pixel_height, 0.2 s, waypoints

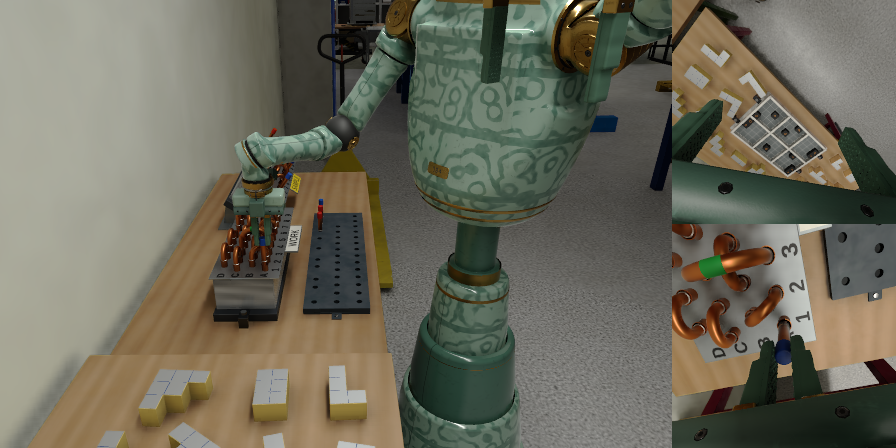R -181 544 1059, -1 100 0, 100 1 -1, 14. L 195 90 507, 0 100 0, 54 0 -84, 110. Base. Camera 727, -1 43 90, 100 2 0

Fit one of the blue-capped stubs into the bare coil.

R263246164500500500486 L537078636500500500500 B500500500
